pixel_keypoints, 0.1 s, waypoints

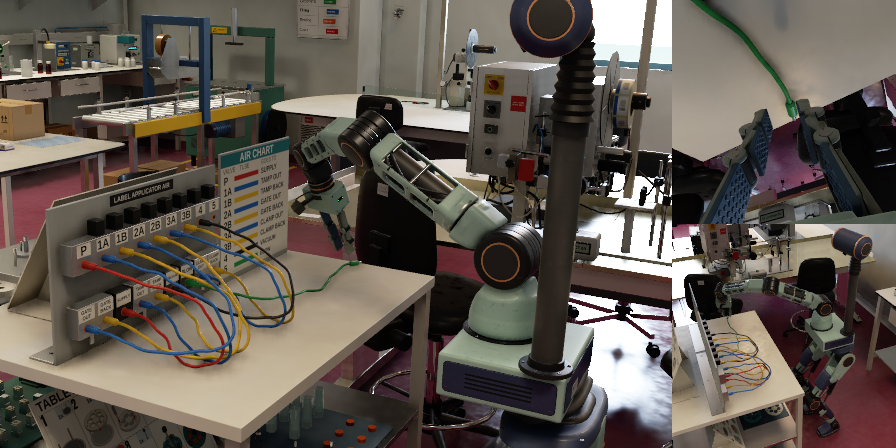R 18 50 2161, 28 79 55, -73 -20 65, 30. Base. Camera 678, 3 -97 -26

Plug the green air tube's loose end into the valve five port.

R493473506514532503502526505 B500500500
